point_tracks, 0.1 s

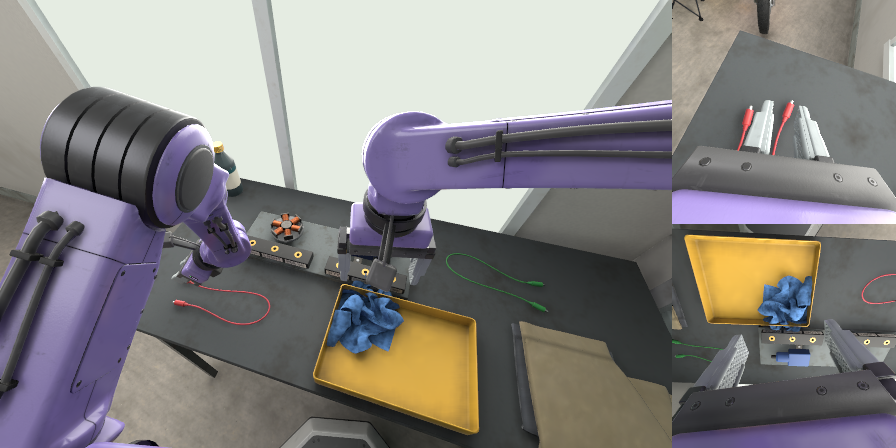R 66 72 425, 0 65 76, -100 -5 4, 94. L -363 113 666, -73 36 58, 14 -75 65, 28. Base. Camera 1372, 0 -65 -76
0: (389.9, 217.3, 0.335)
1: (416.0, 272.3, 0.423)
2: (340.7, 267.9, 0.428)
10: (205.8, 255.8, 0.597)
11: (187.5, 262.2, 0.682)
12: (177.6, 279.4, 0.651)
base: (0.000, 0.000, 0.000)

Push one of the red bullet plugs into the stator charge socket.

0: (389.8, 217.5, 0.335)
1: (415.9, 272.4, 0.423)
2: (340.7, 268.0, 0.428)
10: (206.5, 267.1, 0.603)
11: (190.5, 263.7, 0.694)
12: (177.3, 279.9, 0.665)
